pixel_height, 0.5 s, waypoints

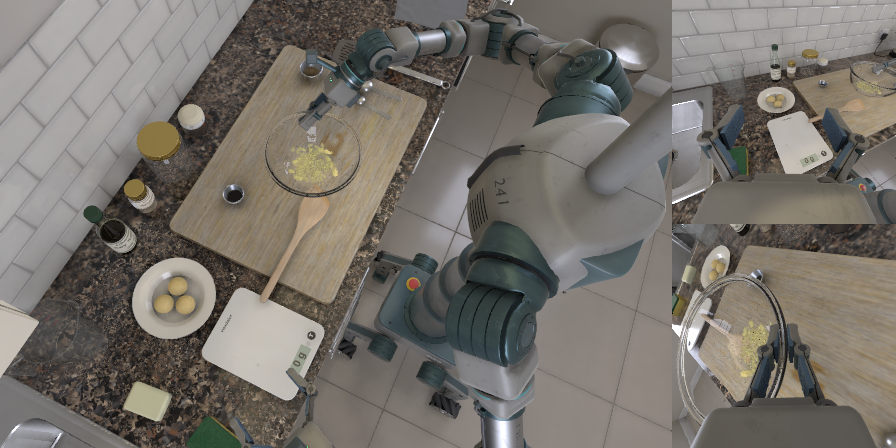R -38 945 622, -67 64 -37, -10 42 90, 8. L -89 794 28, -64 24 73, 75 2 66, 96. Camera 1075, 3 93 37, 100 -3 0

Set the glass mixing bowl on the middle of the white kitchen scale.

R272189143497485499492 L261395280500500500500
